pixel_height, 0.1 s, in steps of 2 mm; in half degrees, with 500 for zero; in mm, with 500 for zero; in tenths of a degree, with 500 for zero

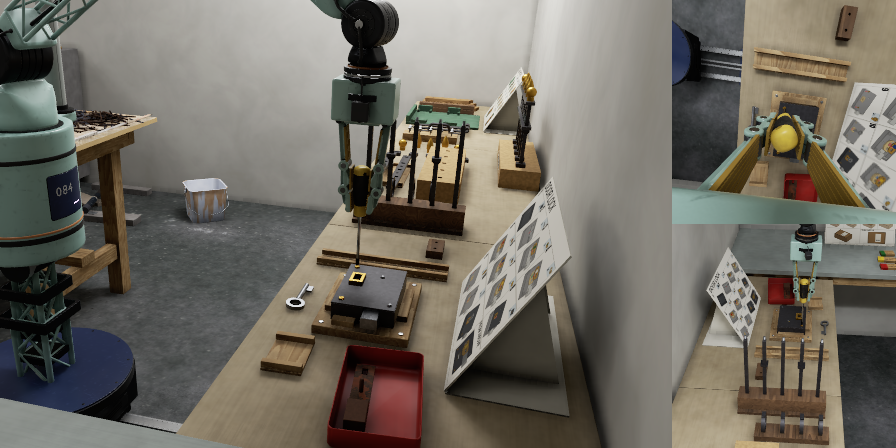R 66 396 1184, 0 100 0, 97 0 -23, 30. Base. Camera 1362, 1 35 93, 100 -4 0

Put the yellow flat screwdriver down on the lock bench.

R360194488500487500471 B500500500
